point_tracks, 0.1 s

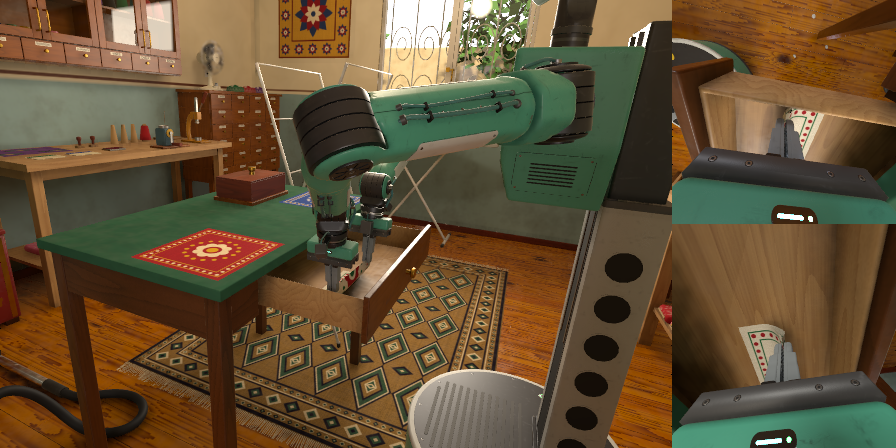R 90 97 1145, -9 98 19, 91 16 -38, 2. L -7 150 951, 1 91 41, -91 -16 38, 2. Base. Camera 1148, 4 -95 -29
0: (370.7, 215.8, 1.122)
1: (362.6, 256.0, 1.149)
2: (369.7, 257.4, 1.140)
10: (331.5, 240.8, 0.902)
11: (328.1, 284.7, 0.955)
12: (336.3, 286.7, 0.947)
base: (0.000, 0.000, 0.000)

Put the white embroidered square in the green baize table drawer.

0: (373.9, 222.1, 1.122)
1: (366.1, 262.2, 1.149)
2: (372.7, 263.6, 1.141)
10: (335.6, 248.4, 0.902)
11: (332.3, 291.9, 0.955)
12: (339.9, 293.8, 0.947)
